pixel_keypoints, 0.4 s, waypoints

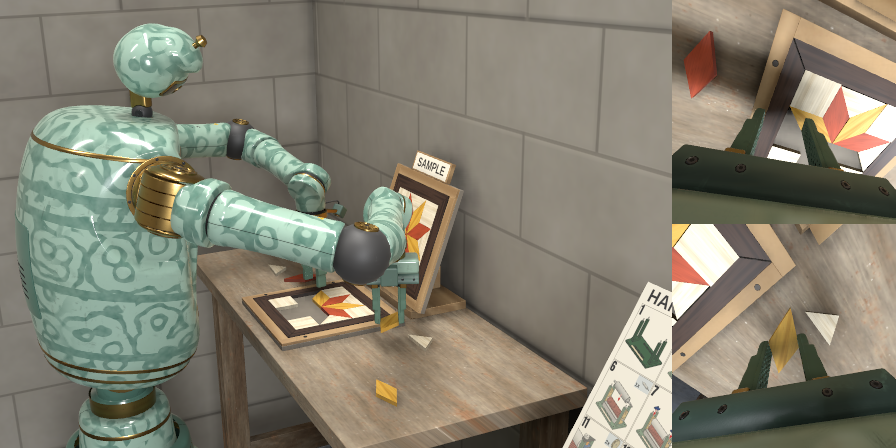R 102 175 1635, 3 95 30, 100 -2 -4, 34. L -47 116 1870, 4 95 29, 51 23 -83, 48. Base. Camera 1512, -3 -95 -30

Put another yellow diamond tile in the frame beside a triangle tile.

R499532545491619540512615547 L468487537478569537462556535 B500500500
